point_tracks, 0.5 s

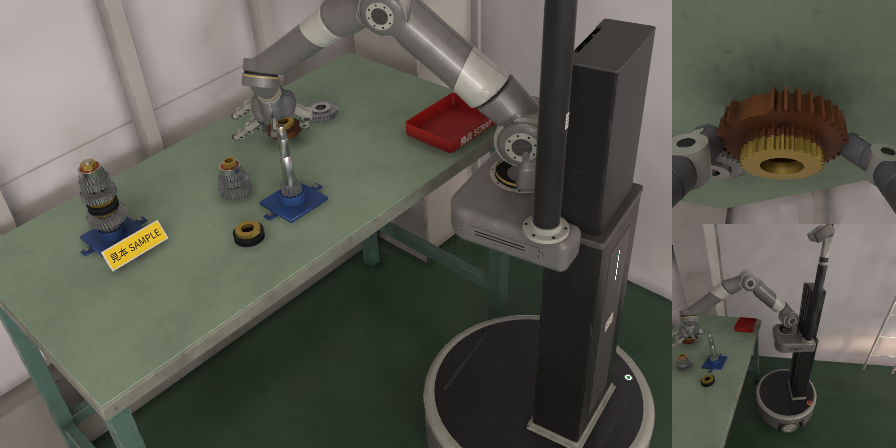R -141 -264 2080, 12 32 94, -99 6 11, 84, tips 0 -56 176, 30 124 157, 0 52 178, -30 127 154. Base. Camera 1094, -11 -78 -61
0: (273.2, 103.3, 1.967)
1: (301.4, 122.8, 2.074)
2: (263.0, 125.5, 2.086)
3: (0.000, -0.056, 0.176)
4: (0.030, 0.124, 0.157)
5: (0.000, 0.052, 0.178)
6: (-0.030, 0.127, 0.154)
base: (0.000, 0.000, 0.000)

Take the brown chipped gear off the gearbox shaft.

0: (274.7, 110.2, 1.979)
1: (299.8, 129.4, 2.086)
2: (267.1, 131.7, 2.096)
3: (0.000, -0.018, 0.169)
4: (0.030, 0.126, 0.156)
5: (0.000, -0.004, 0.161)
6: (-0.030, 0.128, 0.155)
